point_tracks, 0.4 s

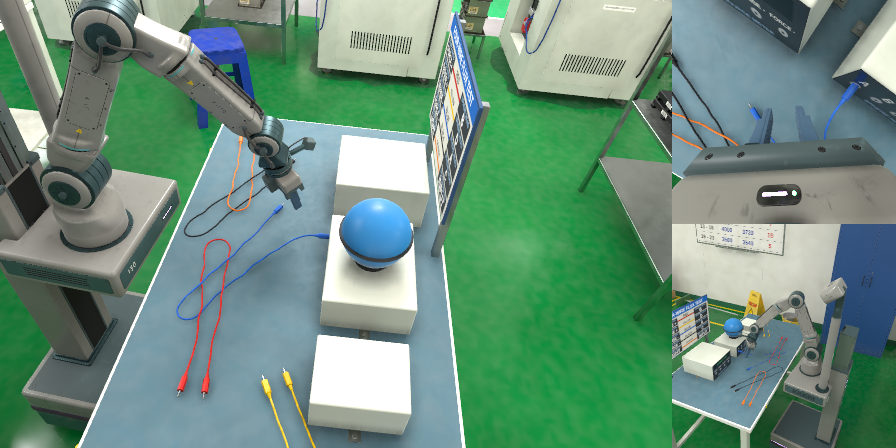R -109 -62 1204, 18 56 81, 56 62 -55, 32. Base. Camera 904, 7 -70 -71
0: (278.4, 167.2, 1.107)
1: (286.5, 192.3, 1.219)
2: (297.0, 204.5, 1.190)
base: (0.000, 0.000, 0.000)

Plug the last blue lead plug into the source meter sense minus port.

0: (269.9, 163.5, 1.132)
1: (273.2, 187.3, 1.245)
2: (288.2, 196.5, 1.224)
